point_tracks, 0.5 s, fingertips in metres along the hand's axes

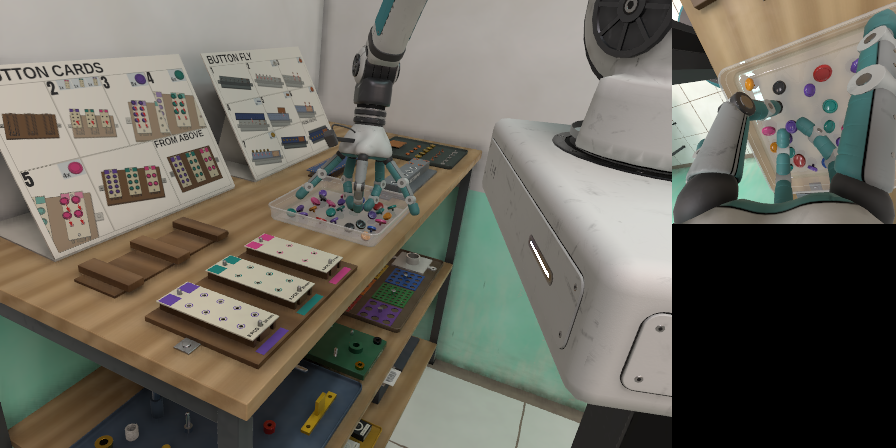R 44 -37 942, -11 98 18, 13 -16 98, 30, tips 0 -21 145, 108 -35 134, 15 19 146, -15 19 146, -103 -33 136. Base. Camera 393, 8 -91 -41
0: (365.9, 139.9, 0.921)
1: (356.9, 205.0, 0.918)
2: (359.0, 201.8, 0.966)
3 thumb: (0.000, -0.021, 0.145)
4 index: (0.108, -0.035, 0.134)
5 middle: (0.015, 0.019, 0.146)
6 ring: (-0.015, 0.019, 0.146)
7 little: (-0.103, -0.033, 0.136)
base: (0.000, 0.000, 0.000)

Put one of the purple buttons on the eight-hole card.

0: (353.1, 128.7, 0.856)
1: (350.7, 198.9, 0.846)
2: (347.5, 196.9, 0.894)
3 thumb: (0.000, -0.021, 0.146)
4 index: (0.108, -0.035, 0.133)
5 middle: (0.013, 0.018, 0.145)
6 ring: (-0.013, 0.019, 0.145)
7 little: (-0.103, -0.033, 0.137)
